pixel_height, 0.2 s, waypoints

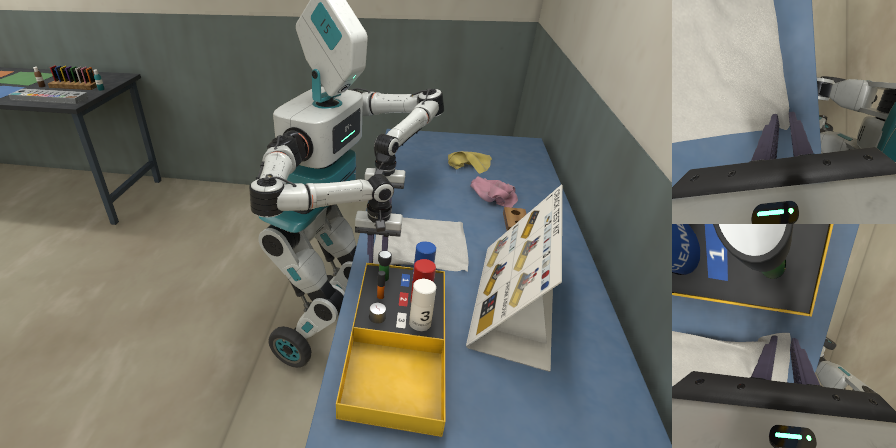R 112 874 1065, 1 100 3, -98 0 19, 25. L 150 874 1316, 0 100 -5, -98 1 18, 19. Base. Camera 888, -1 57 82, 100 1 0

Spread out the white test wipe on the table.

R376261011501500500493 L382215012500501500499 B500500500
